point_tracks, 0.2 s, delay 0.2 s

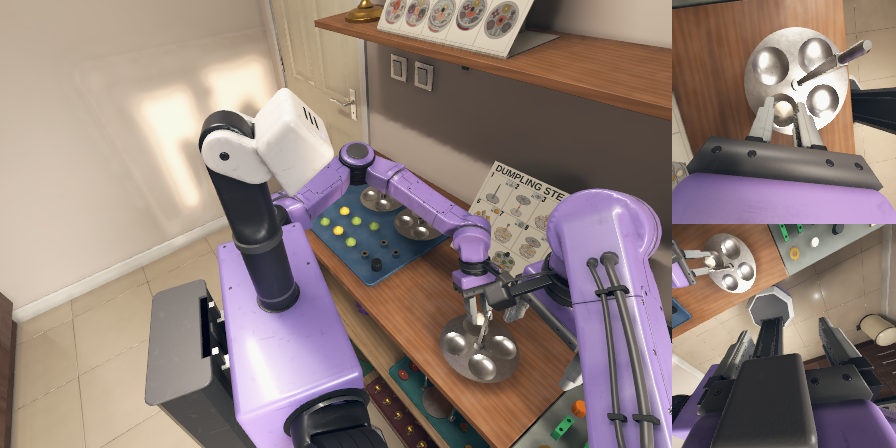R 278 162 480, 10 75 66, 32 60 -73, 94. L 348 221 858, 20 94 28, -96 24 -13, 29. Base. Camera 863, -10 -75 -66
0: (570.1, 287.4, 0.401)
1: (511.5, 310.0, 0.521)
2: (574.7, 382.0, 0.438)
10: (474.2, 269.7, 0.824)
11: (469.3, 317.1, 0.855)
12: (487.7, 311.5, 0.861)
base: (0.000, 0.000, 0.000)

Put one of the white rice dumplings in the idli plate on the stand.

0: (570.5, 287.8, 0.400)
1: (511.7, 310.4, 0.521)
2: (575.1, 382.5, 0.438)
10: (473.7, 274.1, 0.834)
11: (469.1, 320.6, 0.865)
12: (486.7, 315.3, 0.871)
